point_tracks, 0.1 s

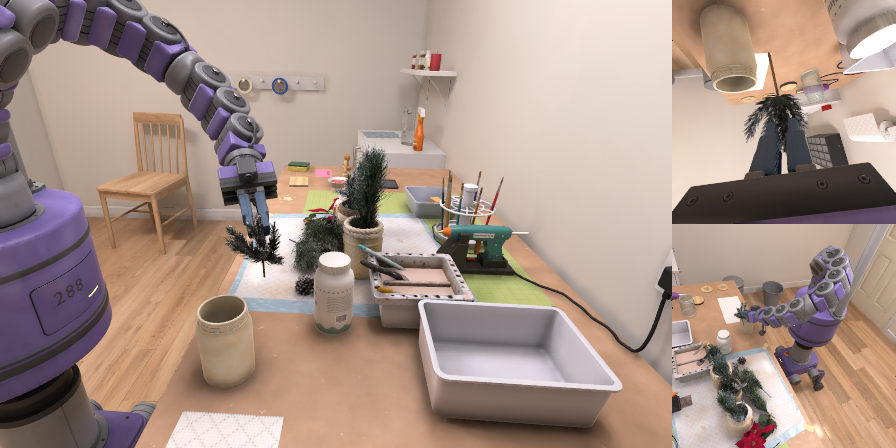R -128 5 592, 29 79 -54, 95 -17 26, 13. Base. Camera 473, 2 -91 -41
0: (245.4, 173.2, 0.656)
1: (246.9, 227.6, 0.587)
2: (267.3, 224.1, 0.596)
base: (0.000, 0.000, 0.000)

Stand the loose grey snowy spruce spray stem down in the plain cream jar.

0: (246.1, 173.9, 0.654)
1: (242.1, 222.8, 0.573)
2: (261.8, 220.5, 0.580)
